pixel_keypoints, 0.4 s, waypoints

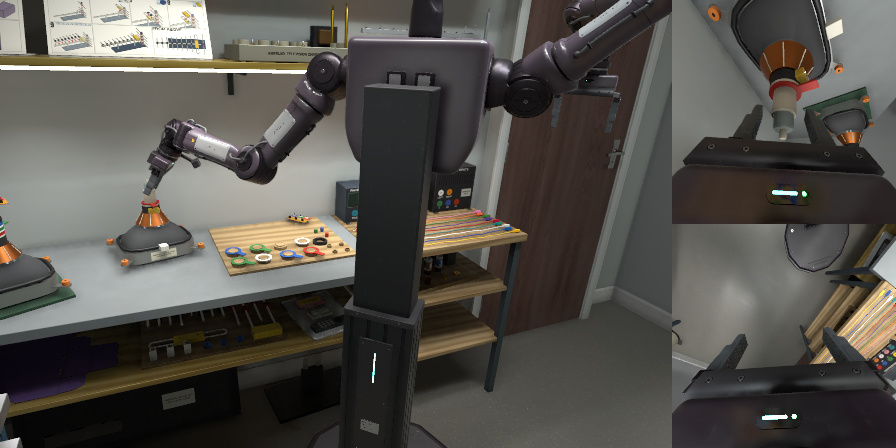R 610 -246 1132, -3 93 36, -84 -22 50, 110. L -593 -116 1456, -53 80 27, 6 36 -93, 61. Base. Camera 661, 3 -93 -36

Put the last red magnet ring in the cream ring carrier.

R753276500771356500714347500 L343373496323425494332415500 B500500500
